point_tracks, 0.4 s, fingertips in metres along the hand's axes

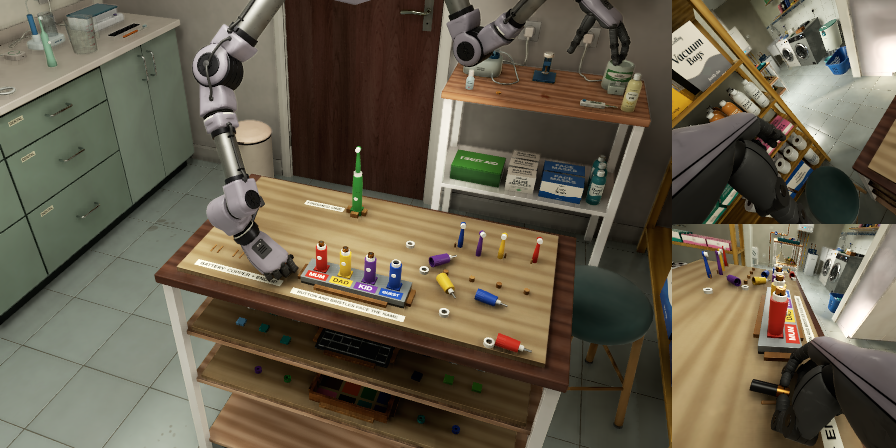R -134 114 1462, 17 53 83, 74 49 -46, 2, tips 16 33 107, 22 56 108, 5 43 72, -11 40 63, -27 38 57. L 647 -425 1451, 0 82 58, -75 -38 54, 96, tips 15 12 123, 26 -105 124, 5 -106 125, -16 -106 122, -40 -102 103. Base. Camera 953, 0 -82 -58
0: (269.5, 244.5, 1.362)
1: (279.0, 265.9, 1.467)
2: (285.1, 270.5, 1.457)
3 thumb: (0.016, 0.033, 0.107)
4 index: (0.022, 0.056, 0.108)
5 middle: (0.005, 0.043, 0.072)
6 ring: (-0.011, 0.040, 0.063)
7 little: (-0.027, 0.038, 0.057)
10: (606.4, 3.7, 1.382)
11: (570.8, 48.2, 1.482)
12: (616.8, 58.6, 1.420)
13 thumb: (0.015, 0.012, 0.123)
14 index: (0.026, -0.105, 0.124)
15 middle: (0.005, -0.106, 0.125)
16 ring: (-0.016, -0.106, 0.122)
17 little: (-0.040, -0.102, 0.103)
base: (0.000, 0.000, 0.000)

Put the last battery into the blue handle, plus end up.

0: (269.1, 243.5, 1.362)
1: (278.9, 265.2, 1.466)
2: (284.4, 269.4, 1.457)
3 thumb: (0.018, 0.049, 0.100)
4 index: (0.021, 0.043, 0.100)
5 middle: (0.005, 0.044, 0.067)
6 ring: (-0.011, 0.040, 0.058)
7 little: (-0.027, 0.038, 0.054)
10: (606.4, 3.5, 1.382)
11: (570.9, 48.0, 1.482)
12: (616.9, 58.4, 1.420)
